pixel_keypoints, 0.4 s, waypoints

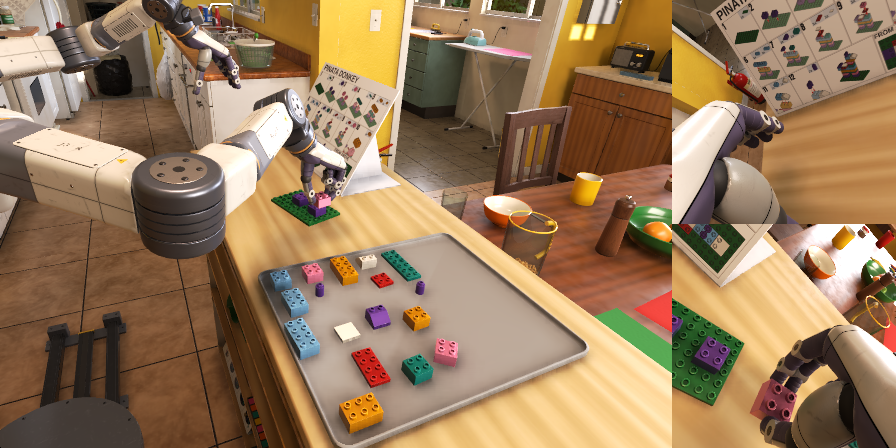R -33 -61 908, -4 86 50, 79 -28 54, 27, tips 15 26 124, 24 68 125, 6 68 125, -10 42 56, -22 42 51. L -301 -348 1075, -4 87 50, -69 33 -64, 96, tips 15 12 123, 21 -106 124, 4 -106 125, -13 -107 122, -28 -104 102. Camera 495, 4 -87 -50

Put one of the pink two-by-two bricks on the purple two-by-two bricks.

R482375587475451586487446577t501514497i499493498m499492497r499500501l501499501 L376218500
